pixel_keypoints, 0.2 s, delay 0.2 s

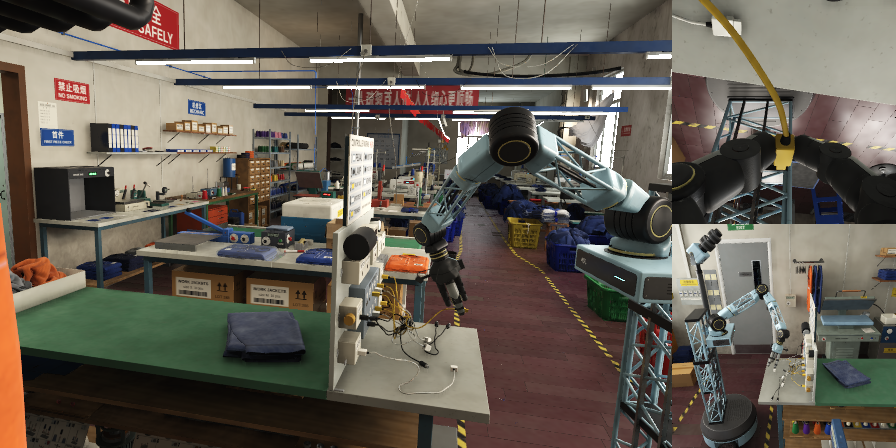R 414 279 1611, 38 92 9, 11 -14 98, 7, tips 0 -16 175, 30 95 176, 0 14 178, -30 94 176. Base. Camera 702, 3 -99 -15

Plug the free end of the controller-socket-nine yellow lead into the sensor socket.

R611556526621602546618599538t500521490i500500500m500465481r500501499 B500500500
